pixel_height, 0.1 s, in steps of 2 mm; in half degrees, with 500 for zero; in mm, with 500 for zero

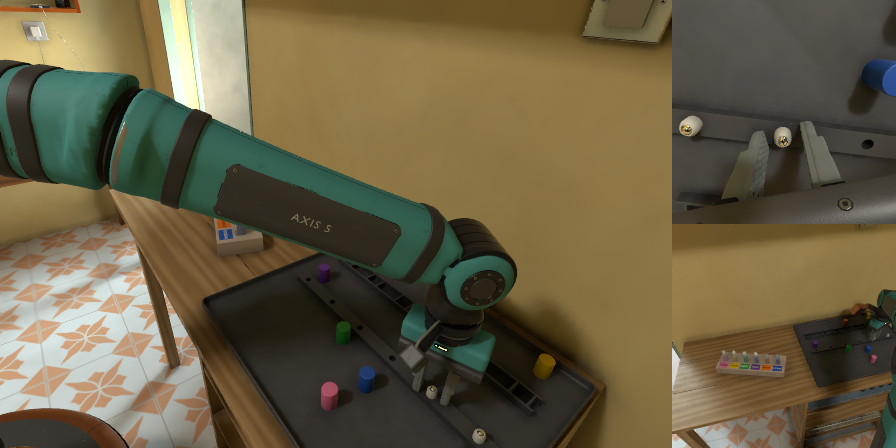R 163 477 348, 0 100 0, -85 0 52, 31. Camera 1278, 2 51 86, 100 -5 0

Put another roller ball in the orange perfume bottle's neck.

R431387400500500500479
